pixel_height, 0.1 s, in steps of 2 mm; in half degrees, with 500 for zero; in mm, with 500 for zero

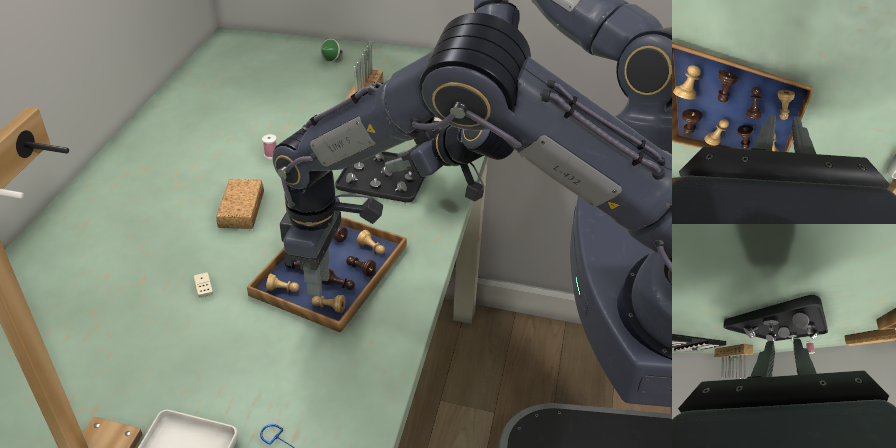R 70 824 1174, -61 58 54, -66 0 -75, 27. L -70 812 859, 0 100 0, -32 0 -95, 23. Camera 1670, -3 63 77, 100 5 0

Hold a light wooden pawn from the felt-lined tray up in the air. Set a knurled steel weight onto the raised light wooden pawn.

R398160423 L317279429
